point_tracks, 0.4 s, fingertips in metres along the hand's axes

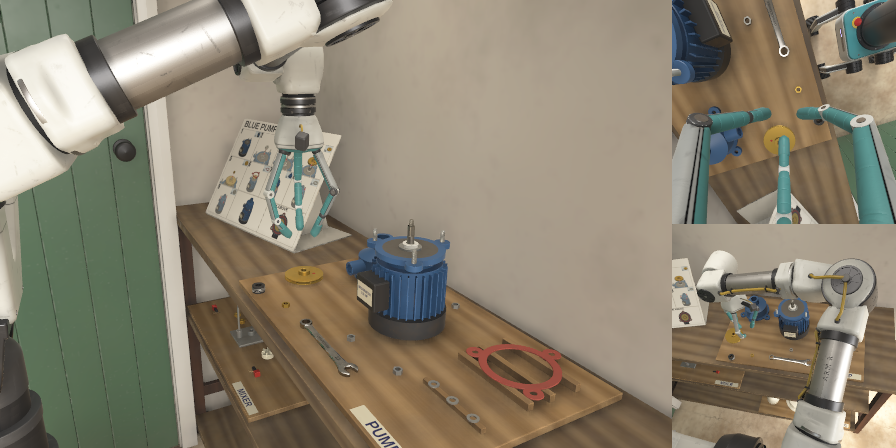R -63 9 949, 0 95 30, -92 -12 37, 38, tips 0 -26 199, 22 13 199, -22 13 199. Camera 460, 1 -95 -31
0: (298.4, 161.9, 0.912)
1: (314.6, 229.9, 0.938)
2: (285.4, 225.9, 0.959)
3 thumb: (0.000, -0.026, 0.199)
4 index: (0.022, 0.013, 0.199)
5 middle: (-0.022, 0.013, 0.199)

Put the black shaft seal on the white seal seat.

0: (259.3, 194.9, 0.965)
1: (275.3, 258.4, 0.992)
2: (248.5, 253.9, 1.013)
